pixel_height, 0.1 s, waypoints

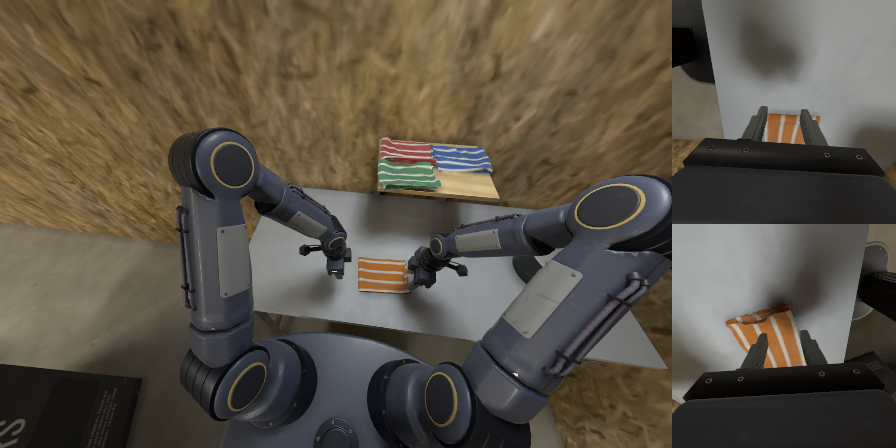R 248 701 313, -17 99 3, -24 -1 -97, 47. L 12 682 343, 12 99 4, 5 -5 100, 47. Base. Head 8 52. Camera 790, 0 79 61, 100 0 0

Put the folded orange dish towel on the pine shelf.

R408279090503490498499 L345270100500500499500 B500501500 E499500
